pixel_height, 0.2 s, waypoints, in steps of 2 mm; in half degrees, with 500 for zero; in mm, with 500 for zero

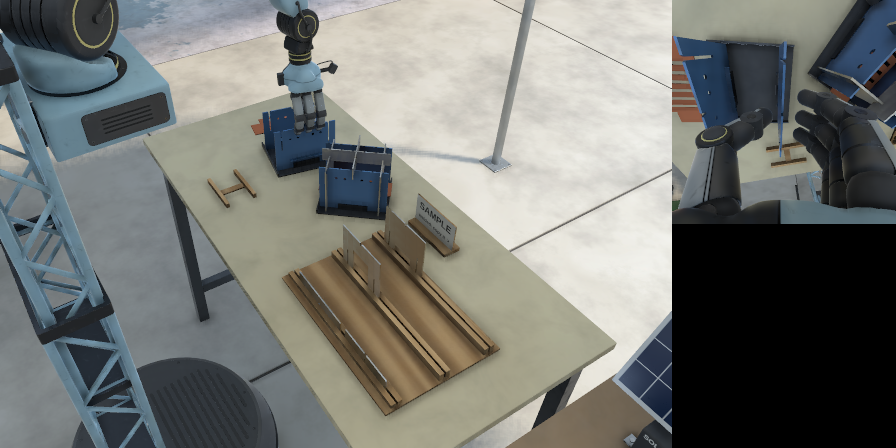R -87 938 1455, 3 100 -7, 35 -8 -93, 30, tips 0 -28 176, 30 26 178, 0 26 178, -30 25 178. Camera 1940, 0 67 74, 100 0 0

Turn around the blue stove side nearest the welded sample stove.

R304129487500500500485t500508500i500492500m500492500r500492500
